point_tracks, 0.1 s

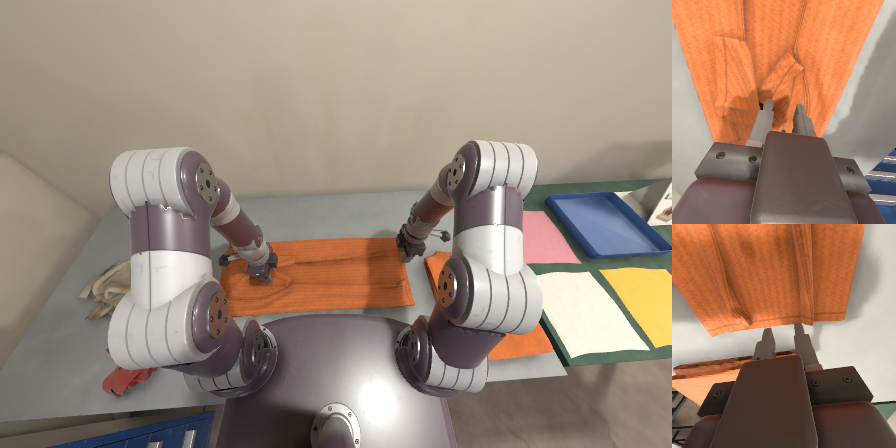R 236 106 771, 1 59 81, -7 -81 58, 30. L -218 160 725, 0 57 82, 2 82 -57, 30. Base. Head 0 54. Camera 1568, 0 -58 -81
0: (413.2, 234.7, 0.674)
1: (405.4, 260.2, 0.757)
2: (401.8, 247.3, 0.786)
10: (257.3, 255.7, 0.627)
11: (266.4, 280.1, 0.710)
12: (268.9, 265.4, 0.739)
base: (0.000, 0.000, 0.000)
head: (-0.002, 0.949)

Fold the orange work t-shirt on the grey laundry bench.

0: (406.4, 232.0, 0.680)
1: (399.3, 257.4, 0.763)
2: (395.6, 244.8, 0.792)
10: (257.2, 255.7, 0.627)
11: (266.4, 280.1, 0.711)
12: (268.9, 265.3, 0.740)
base: (-0.005, -0.011, -0.017)
